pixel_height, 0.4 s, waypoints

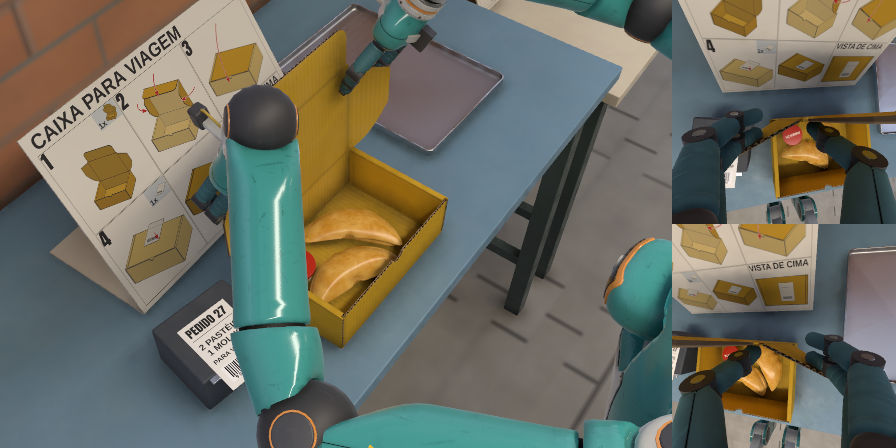R 36 788 894, -45 89 8, 50 18 85, 47, tips 0 -33 145, 12 31 147, -12 31 147. L -121 786 683, -21 89 41, 68 -17 72, 47, tips 0 33 146, 12 -30 146, -12 -31 146. Base. Camera 1013, 0 78 62, 100 0 0

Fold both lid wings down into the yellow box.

R361078228487535502498t500502501i500500500m500500500 L244185230506465488499t500498500i500500500m500500500
